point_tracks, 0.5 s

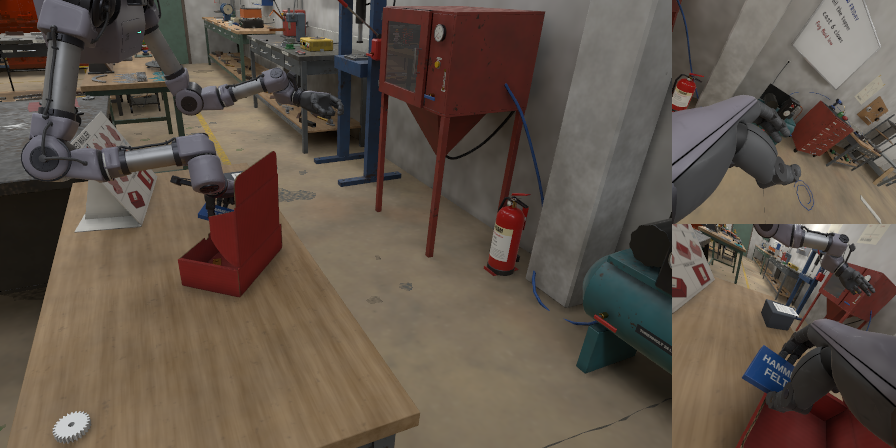R -322 -35 1267, -17 74 65, 19 -62 76, 50, tips 15 13 124, 23 78 125, 5 78 125, -12 42 55, -28 40 51. L -16 -381 1564, 39 63 -67, -91 17 -37, 44, tips 15 -17 124, 23 -76 125, 5 -76 125, -11 -40 66, -27 -38 60. Base. Camera 1447, 1 -89 -45
0: (216.8, 174.3, 1.189)
1: (211.6, 217.9, 1.240)
2: (221.4, 202.5, 1.293)
3: (0.015, 0.013, 0.124)
4: (0.023, 0.078, 0.125)
5: (0.005, 0.078, 0.125)
6: (-0.012, 0.042, 0.055)
7: (-0.028, 0.040, 0.051)
10: (317.2, 93.7, 1.644)
11: (321.4, 110.4, 1.552)
12: (338.8, 109.0, 1.575)
13: (0.015, -0.017, 0.124)
14: (0.023, -0.076, 0.125)
15: (0.005, -0.076, 0.125)
16: (-0.011, -0.040, 0.066)
17: (-0.027, -0.038, 0.060)
base: (0.000, 0.000, 0.000)

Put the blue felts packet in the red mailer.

0: (232.2, 177.2, 1.184)
1: (231.3, 223.7, 1.216)
2: (241.2, 214.8, 1.262)
3: (0.016, 0.027, 0.122)
4: (0.022, 0.070, 0.124)
5: (0.005, 0.070, 0.123)
6: (-0.012, 0.042, 0.056)
7: (-0.027, 0.040, 0.051)
10: (317.2, 93.6, 1.644)
11: (321.4, 110.4, 1.552)
12: (338.8, 109.0, 1.575)
14: (0.023, -0.077, 0.125)
17: (-0.027, -0.038, 0.059)
